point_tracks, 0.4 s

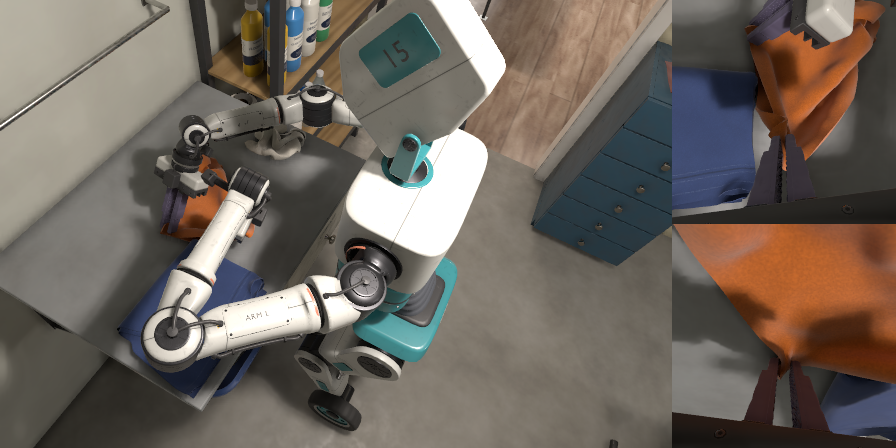R -422 3 1149, -37 84 40, 83 49 -26, 16. L -227 17 1074, -26 34 91, 33 -85 41, 6. Base. Camera 1201, 12 -54 -83
0: (179.1, 182.9, 1.101)
1: (162.9, 220.8, 1.154)
2: (173.2, 227.9, 1.144)
10: (242.6, 212.1, 0.966)
11: (241.3, 225.5, 1.080)
12: (236.7, 235.1, 1.069)
base: (0.000, 0.000, 0.000)

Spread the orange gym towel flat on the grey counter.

0: (180.8, 184.9, 1.102)
1: (165.7, 223.3, 1.155)
2: (173.6, 228.6, 1.148)
10: (242.5, 212.3, 0.965)
11: (241.4, 225.4, 1.080)
12: (236.6, 235.4, 1.069)
